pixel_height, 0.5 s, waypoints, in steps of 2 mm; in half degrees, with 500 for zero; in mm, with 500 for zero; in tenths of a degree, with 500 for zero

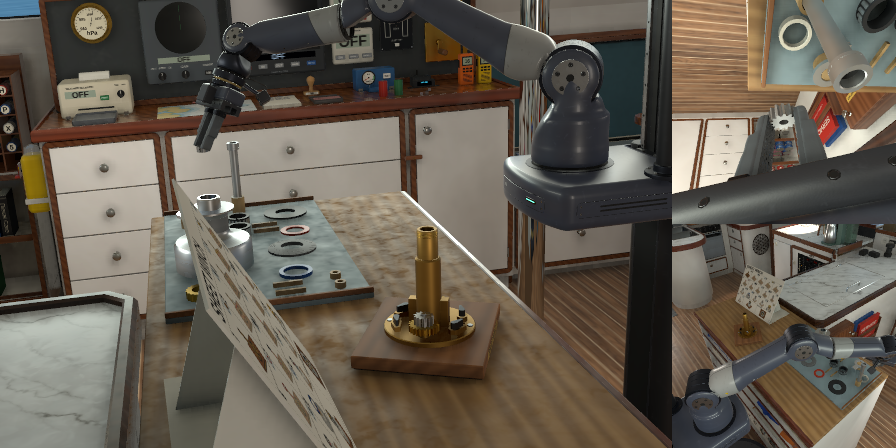R -295 352 1716, -41 86 -29, 58 1 -81, 22. Base. Camera 1368, -2 30 95, 100 6 0

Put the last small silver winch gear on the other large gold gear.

R242136528500473499494 B500500500
